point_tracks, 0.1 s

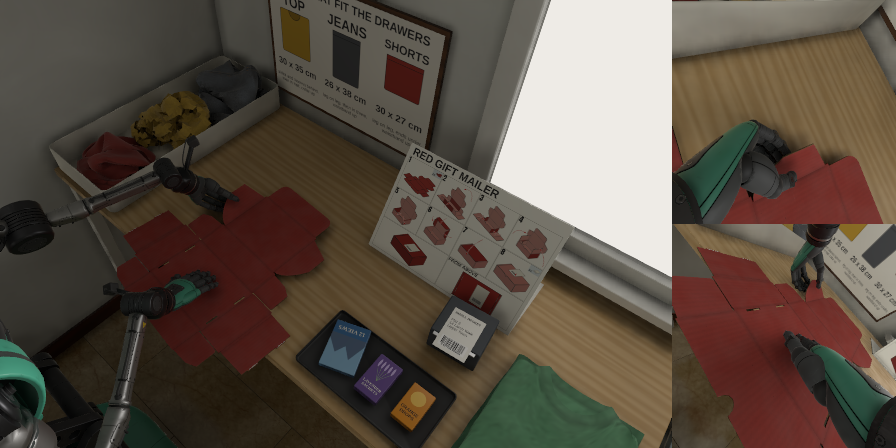R -377 212 1247, -1 65 76, 35 -71 61, 30, tips 55 104 74, 27 144 96, 4 153 102, -17 145 97, -40 123 85. L -291 -73 1421, 83 38 40, 40 8 -91, 21, tips 15 -29 125, 21 -65 125, 4 -65 125, -12 -66 121, -27 -68 109. Base. Camera 1854, 1 -65 -76
0: (171.1, 281.4, 1.156)
1: (177.1, 316.9, 1.232)
2: (188.0, 300.4, 1.263)
3: (0.055, 0.104, 0.074)
4: (0.027, 0.144, 0.096)
5: (0.004, 0.153, 0.102)
6: (-0.017, 0.145, 0.097)
7: (-0.040, 0.123, 0.085)
10: (191.6, 179.3, 1.373)
11: (233.5, 197.4, 1.402)
12: (230.4, 196.9, 1.440)
13: (0.015, -0.029, 0.125)
14: (0.021, -0.065, 0.125)
15: (0.004, -0.065, 0.125)
16: (-0.012, -0.066, 0.121)
17: (-0.027, -0.068, 0.109)
base: (0.000, 0.000, 0.000)

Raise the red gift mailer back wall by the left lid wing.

0: (172.5, 282.6, 1.163)
1: (178.6, 317.0, 1.240)
2: (186.3, 305.8, 1.262)
4: (0.027, 0.145, 0.095)
5: (0.005, 0.140, 0.115)
10: (191.9, 179.4, 1.375)
11: (233.3, 197.4, 1.408)
12: (231.0, 197.0, 1.436)
13: (0.015, -0.035, 0.125)
14: (0.021, -0.061, 0.126)
15: (0.004, -0.060, 0.125)
16: (-0.012, -0.061, 0.121)
17: (-0.027, -0.063, 0.109)
